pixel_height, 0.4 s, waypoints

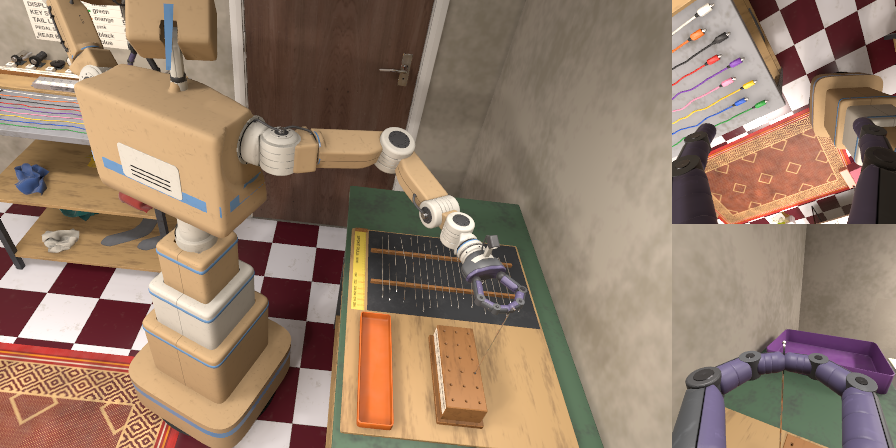R 411 711 551, 28 0 -96, -96 1 -28, 0, tips 0 -6 130, 0 6 130. L -597 785 1539, 0 100 0, 88 0 -47, 126, tips 0 75 146, 0 -74 147. Base. Camera 1030, 6 68 73, 100 -9 0

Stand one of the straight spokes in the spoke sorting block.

R504323280500500500501t500503498i500495497 L145078245500500500500 B500500501
